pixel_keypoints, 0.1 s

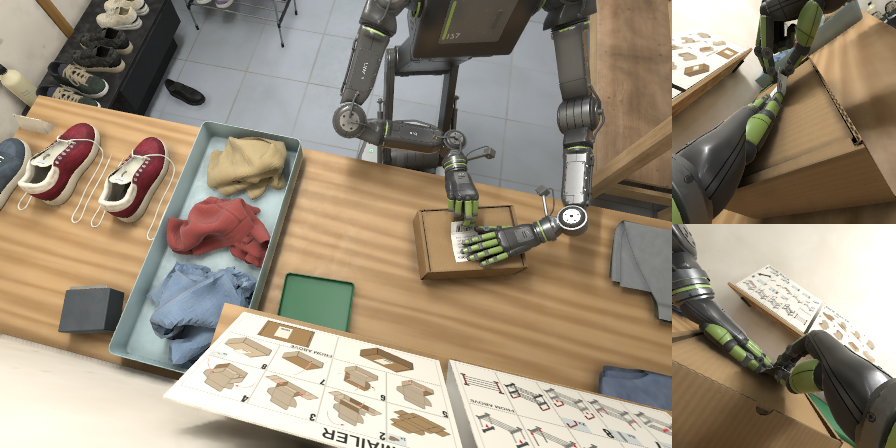R 349 -4 1019, 5 94 33, 1 33 -94, 0, tips 16 43 124, 24 53 126, 7 55 125, -10 43 56, -22 41 51. L 431 65 1081, -34 40 85, 91 -8 40, 32, tips 55 -105 73, 27 -148 92, 5 -157 98, -17 -148 93, -40 -124 84. Base. Camera 1078, -1 -34 -94

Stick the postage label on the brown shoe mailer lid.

R630431500626495500629498500t501506497i499495498m500498498r500500500l500500500 L677510510653532509642535514t501502503i501505506m499506507r500503504l500501500 B500500500
